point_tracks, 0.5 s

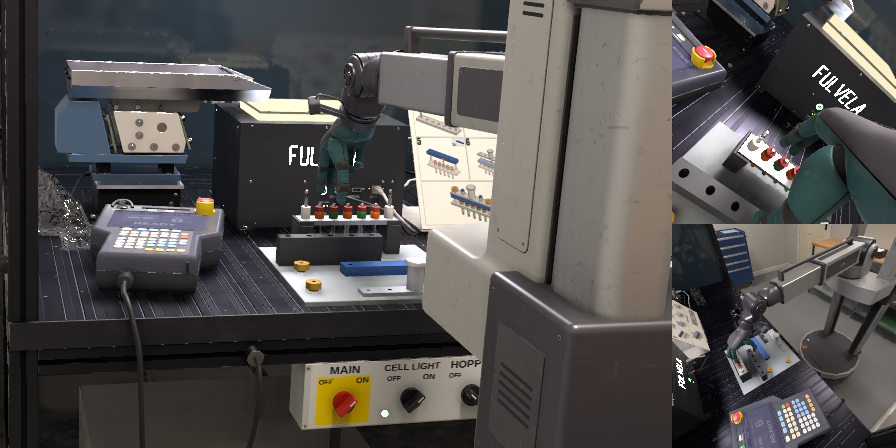R -4 -55 1866, -7 98 18, -29 -19 94, 74, tips 15 3 122, 24 92 122, 6 92 123, -8 32 78, -18 32 70. Base. Camera 509, 6 -97 -23
0: (337.4, 117.9, 1.845)
1: (340.9, 194.5, 1.822)
2: (324.8, 185.4, 1.910)
3: (0.015, 0.003, 0.122)
4: (0.024, 0.092, 0.122)
5: (0.006, 0.092, 0.123)
6: (-0.008, 0.032, 0.078)
7: (-0.018, 0.032, 0.070)
base: (0.000, 0.000, 0.000)

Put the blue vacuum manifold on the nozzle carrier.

0: (386.3, 150.4, 1.797)
1: (388.3, 228.0, 1.792)
2: (374.6, 218.6, 1.855)
3: (0.015, 0.017, 0.122)
4: (0.024, 0.082, 0.123)
5: (0.006, 0.077, 0.123)
6: (-0.009, 0.031, 0.077)
7: (-0.018, 0.033, 0.070)
